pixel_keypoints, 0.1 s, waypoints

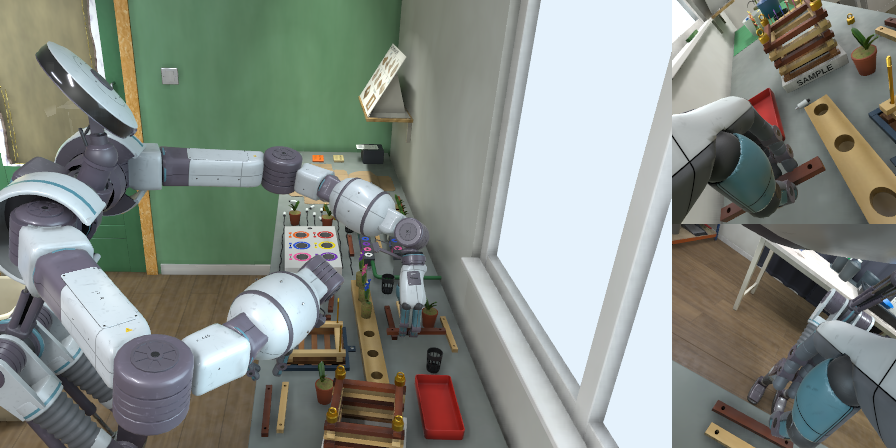R -158 328 1284, -3 91 42, -100 -1 -5, 27, tips 21 34 153, 34 81 155, 9 81 154. L 189 278 1527, -3 90 43, -9 -43 90, 10, tips 21 -41 153, 34 -71 155, 9 -72 154. Base. Camera 976, 3 -91 -42

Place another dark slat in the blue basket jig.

R429648500442715500418715500t500499500i500500500m500500500 L559579487555634484558639491t503476492i498512495m499510495 B500500501
